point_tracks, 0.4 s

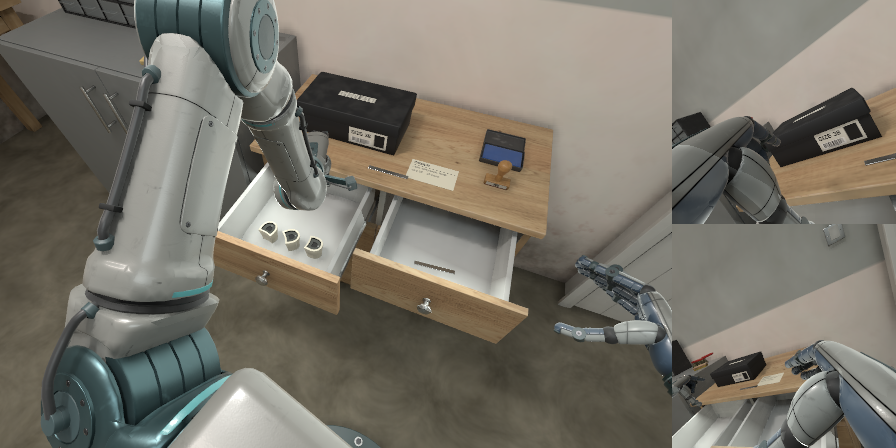R 355 104 507, -74 -19 65, 50 -80 34, 93, tips 15 -10 122, 21 103 119, 4 105 123, -13 105 119, -28 101 98. L -23 -154 800, 16 8 98, 5 99 -9, 65, tips 15 10 122, 16 -103 119, 7 -36 87, -9 -32 78, -19 -33 71. Camera 817, 0 -60 -80
0: (689.5, 324.2, 0.429)
1: (564.8, 328.1, 0.488)
2: (584.8, 261.6, 0.526)
3: (0.015, -0.010, 0.122)
4: (0.021, 0.103, 0.119)
5: (0.004, 0.105, 0.123)
6: (-0.013, 0.105, 0.119)
7: (-0.028, 0.101, 0.098)
10: (314.0, 140.7, 0.682)
11: (326.2, 174.9, 0.796)
12: (324.3, 139.4, 0.804)
13: (0.015, 0.010, 0.122)
14: (0.016, -0.103, 0.119)
15: (0.007, -0.036, 0.087)
16: (-0.009, -0.032, 0.078)
17: (-0.019, -0.033, 0.071)

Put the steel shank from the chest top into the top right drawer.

0: (689.4, 324.2, 0.429)
1: (564.7, 328.0, 0.488)
2: (584.7, 261.5, 0.526)
10: (342.5, 143.9, 0.722)
11: (338.3, 182.1, 0.830)
12: (339.5, 149.5, 0.848)
17: (-0.018, -0.033, 0.071)
